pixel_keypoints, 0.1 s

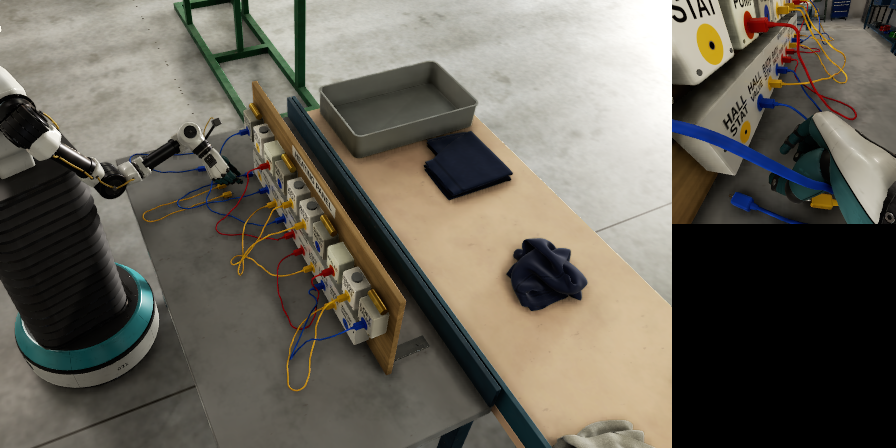R -340 -164 2149, 58 40 71, 33 69 -65, 15, tips 15 26 124, 15 68 125, 6 44 74, -10 40 66, -22 39 59. Base. Camera 1506, 4 -69 -72

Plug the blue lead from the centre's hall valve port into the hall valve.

R378396516402417512403424515t500500500i500500500m500500499r500500500l500500500 B500500500
